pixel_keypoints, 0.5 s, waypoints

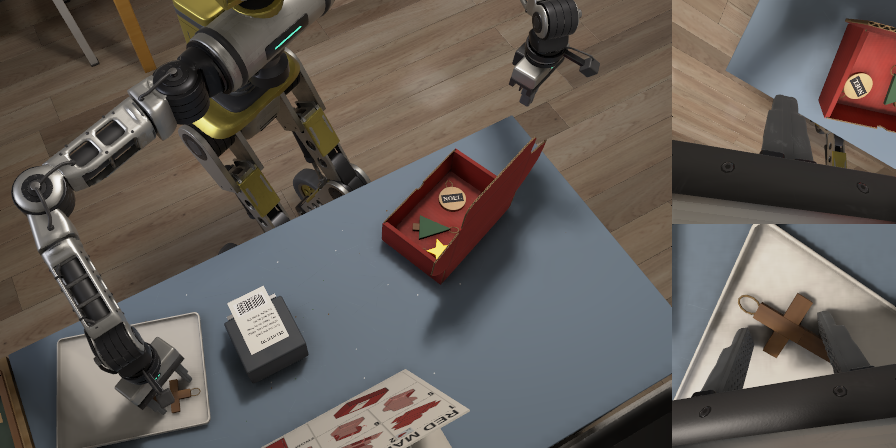R -305 314 1223, 21 56 80, -57 74 -36, 61. L 371 -244 1273, 3 46 89, -66 67 -33, 0. Base. Camera 1235, -4 -47 -88

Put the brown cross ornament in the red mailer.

R307709491344730487326764496 L704247500685317499693305501 B500500500
